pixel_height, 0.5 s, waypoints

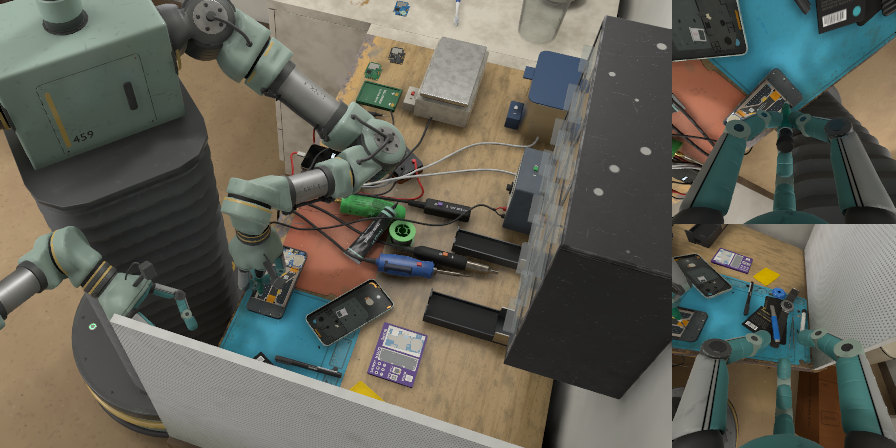R -250 1118 552, 78 50 -38, -51 15 -85, 36, tips 0 -26 146, 23 13 147, -22 12 146. L -126 1160 695, 0 100 0, -52 0 -86, 6, tips 0 14 146, 9 -4 147, -8 -3 146. Base. Camera 1259, 1 82 58, 100 -1 0

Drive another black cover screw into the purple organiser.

R180336141500500500501t500501500i499500499m500500500 L259278097500586500528t501467476i469524469m529522472 B500500500
